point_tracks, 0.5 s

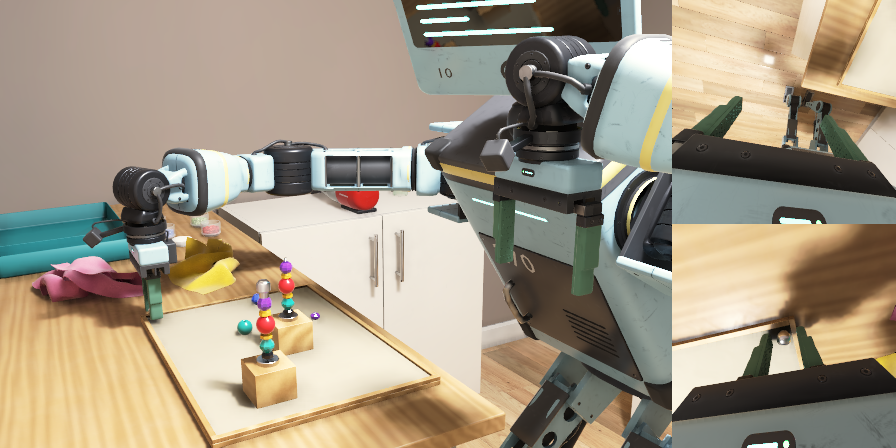R -313 144 1147, 3 97 24, -43 -21 88, 35. L 223 46 731, 3 97 26, -44 -22 87, 110. Base. Camera 445, -3 -97 -25
0: (145.7, 239.3, 1.118)
1: (155.8, 311.9, 1.123)
2: (149.5, 301.8, 1.171)
10: (545.6, 156.4, 0.700)
11: (500.4, 250.0, 0.787)
12: (585.1, 283.1, 0.674)
base: (0.000, 0.000, 0.000)

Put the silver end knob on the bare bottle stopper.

0: (145.8, 239.2, 1.118)
1: (153.8, 308.5, 1.138)
2: (151.5, 304.8, 1.156)
